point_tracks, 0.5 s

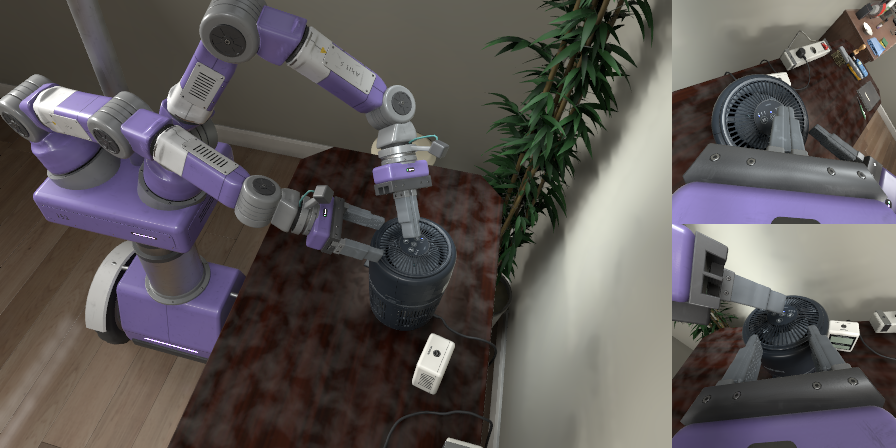R 72 26 964, 93 29 23, -9 77 -63, 65. L 136 13 948, 17 98 2, -81 15 -56, 0. Camera 976, 1 -64 -77
0: (312.8, 218.0, 0.937)
1: (375.1, 219.5, 0.991)
2: (373.3, 255.9, 0.937)
10: (398.9, 164.3, 0.946)
11: (406.1, 230.9, 0.942)
12: (414.3, 229.1, 0.954)

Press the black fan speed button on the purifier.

0: (313.5, 218.8, 0.939)
1: (375.5, 220.5, 0.993)
2: (373.8, 256.8, 0.939)
10: (406.3, 168.5, 0.960)
11: (413.4, 234.1, 0.956)
12: (421.4, 232.3, 0.968)
